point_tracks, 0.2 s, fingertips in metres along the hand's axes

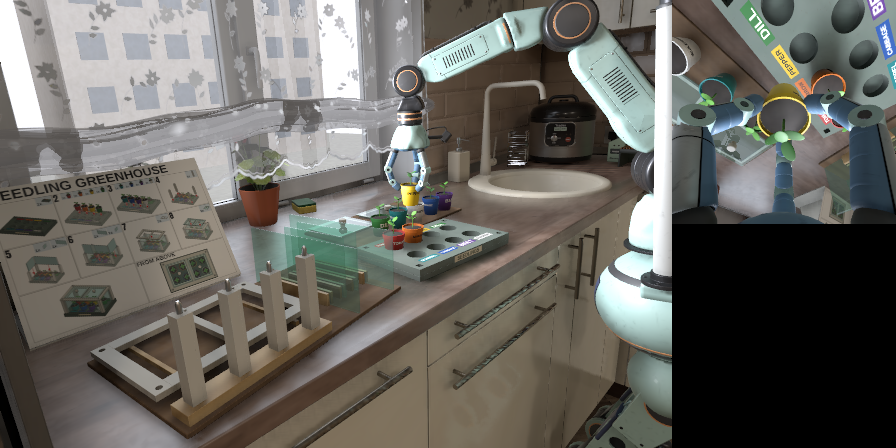R 190 -100 1151, 6 96 28, -48 28 -83, 44, tips 0 -30 145, 26 15 145, -27 16 146. Base. Camera 397, -7 -96 -28
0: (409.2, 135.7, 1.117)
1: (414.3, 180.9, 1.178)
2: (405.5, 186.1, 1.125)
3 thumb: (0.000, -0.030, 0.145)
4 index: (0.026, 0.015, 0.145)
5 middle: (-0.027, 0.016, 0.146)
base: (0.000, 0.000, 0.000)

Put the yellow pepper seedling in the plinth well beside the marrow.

0: (424.7, 149.3, 1.104)
1: (429.7, 195.2, 1.156)
2: (421.1, 199.5, 1.119)
3 thumb: (0.000, -0.012, 0.138)
4 index: (0.005, 0.003, 0.135)
5 middle: (-0.005, 0.002, 0.135)
